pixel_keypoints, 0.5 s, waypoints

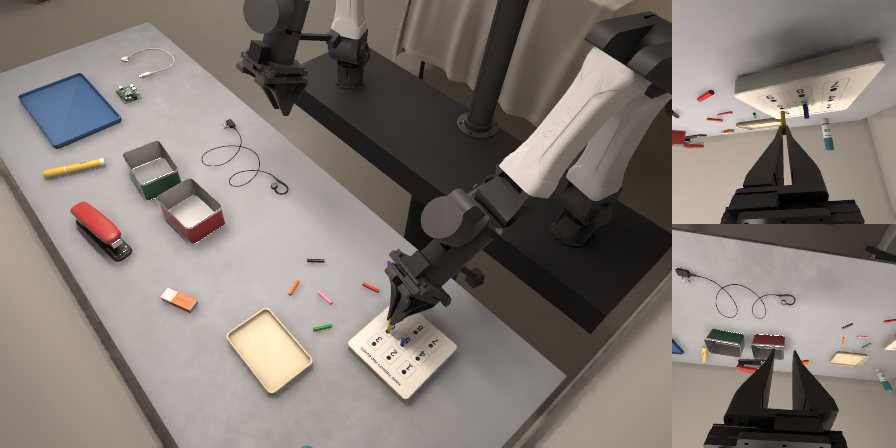R -97 -213 904, -31 79 53, 67 58 -47, 24. L 93 148 784, -68 70 23, 50 67 -55, 5. Camera 751, 1 -64 -77

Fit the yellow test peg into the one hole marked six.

R464227500440316499453331501 L612563504561647505554633502
